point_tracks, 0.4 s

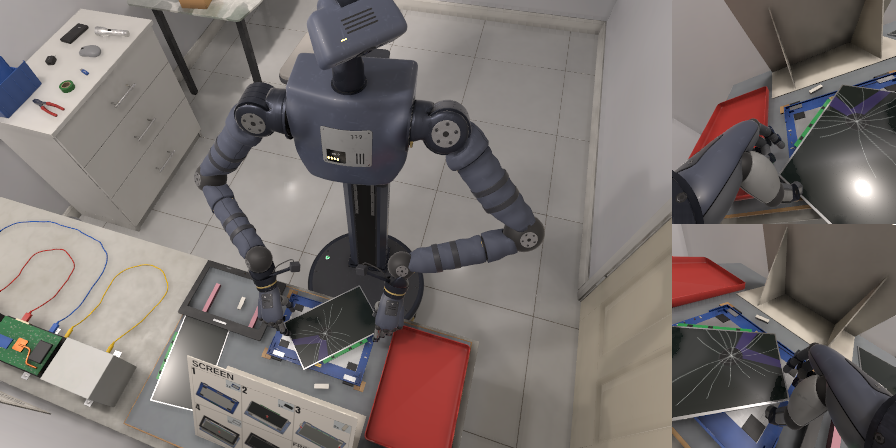R -136 284 1284, 36 52 78, -9 85 -52, 37, tips 16 11 125, 15 82 125, 6 43 75, -10 40 66, -20 35 60. L 113 293 1254, -18 51 84, 10 -85 53, 37, tips 17 -11 124, 15 -83 125, 6 -43 74, -10 -40 66, -20 -35 61. Base. Camera 1283, -8 -52 -85
0: (269.3, 304.4, 1.191)
1: (290.2, 310.6, 1.299)
2: (287.3, 329.1, 1.269)
3: (0.016, 0.011, 0.125)
4: (0.015, 0.082, 0.125)
5: (0.006, 0.043, 0.075)
6: (-0.010, 0.040, 0.066)
7: (-0.020, 0.035, 0.060)
10: (386.0, 311.2, 1.152)
11: (375.0, 315.7, 1.269)
12: (374.0, 334.9, 1.239)
13: (0.017, -0.011, 0.124)
14: (0.015, -0.083, 0.125)
15: (0.006, -0.043, 0.074)
16: (-0.010, -0.040, 0.066)
17: (-0.020, -0.035, 0.061)
base: (0.000, 0.000, 0.000)

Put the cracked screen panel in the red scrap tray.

0: (278.5, 290.6, 1.209)
1: (299.0, 300.8, 1.312)
2: (290.9, 317.8, 1.286)
3: (0.017, 0.011, 0.124)
4: (0.015, 0.083, 0.125)
7: (-0.019, 0.034, 0.060)
10: (378.7, 327.6, 1.129)
11: (372.3, 328.3, 1.248)
12: (365.4, 346.8, 1.222)
13: (0.016, -0.011, 0.124)
16: (-0.011, -0.040, 0.066)
17: (-0.019, -0.035, 0.061)
